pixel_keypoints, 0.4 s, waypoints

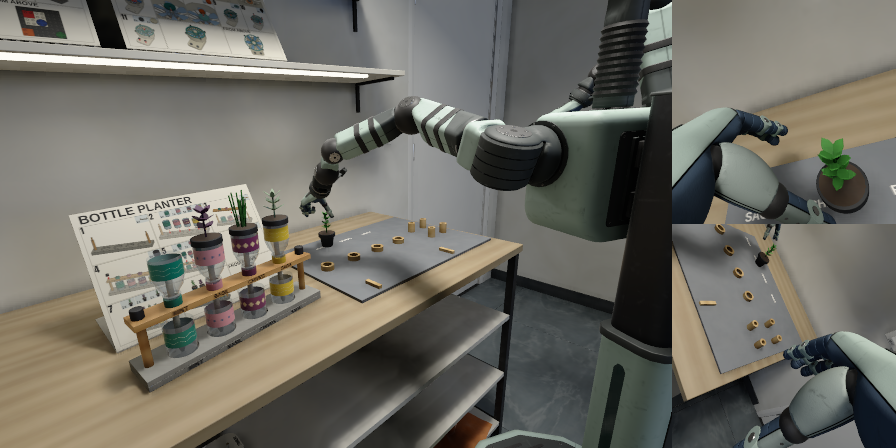R 657 -249 1037, 5 96 28, -91 -7 41, 81, tips 13 -10 103, 18 89 104, 3 90 105, -11 90 102. L -56 -33 1149, 28 74 62, 86 9 -50, 81, tips 13 7 104, 20 -86 105, 6 -86 105, -8 -34 55. Base. Camera 1218, -5 -96 -28

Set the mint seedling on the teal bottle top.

R721312500736375500697376500 L475460530497503533477500524t500490500i499508500m500508500r500500500 B500500500
